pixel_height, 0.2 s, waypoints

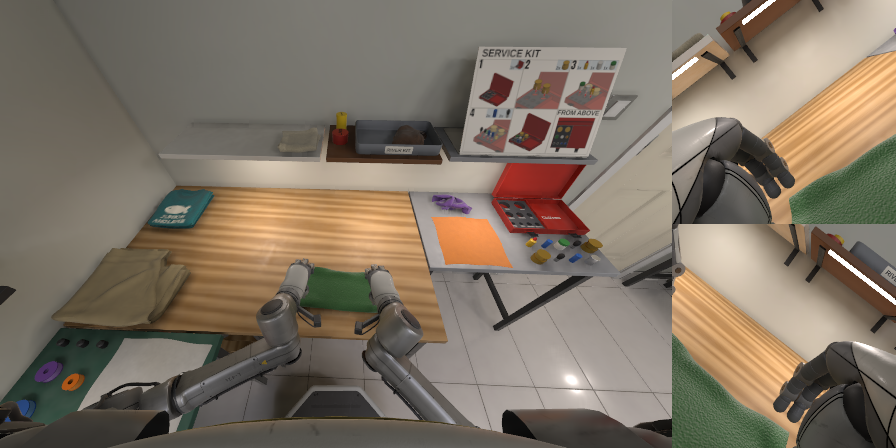R 112 665 328, -2 93 37, -6 -37 93, 45, tips 14 20 134, 25 81 135, 7 81 135, -11 82 132. L -92 664 348, 5 93 37, -12 38 -92, 45, tips 14 -20 134, 25 -81 135, 6 -81 135, -11 -82 131. Base. Head 0 48. Camera 737, 0 74 67, 100 0 0

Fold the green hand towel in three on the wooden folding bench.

R370285072500500500499t500500500m500499500 L307280073500500500499t500500500i500501500m500501500r500501500 B500500500 E502498
